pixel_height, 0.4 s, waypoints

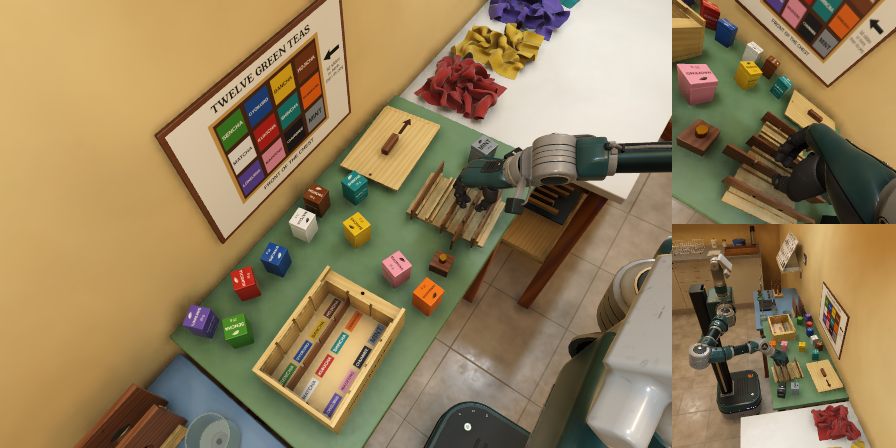R 215 815 542, -1 100 1, -82 -1 57, 15, tips 15 32 125, 24 62 126, 6 62 126, -10 40 66, -22 39 59. Base. Camera 887, -8 85 53, 100 9 0

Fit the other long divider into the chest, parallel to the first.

R469209047500500500491t500506500i500494500m500496500r500500500l500500499 B499499500
